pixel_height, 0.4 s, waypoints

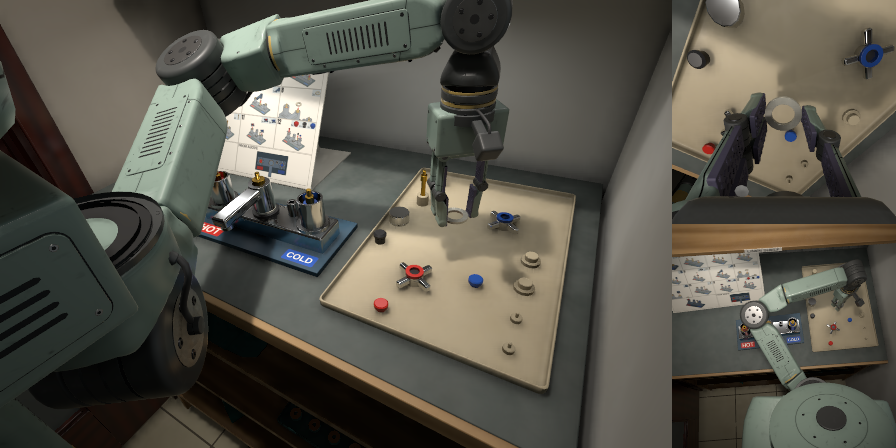R 148 310 447, 1 100 0, 100 -1 6, 36. Base. Camera 403, -5 59 81, 100 9 0

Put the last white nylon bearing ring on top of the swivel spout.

R358170138500519501496
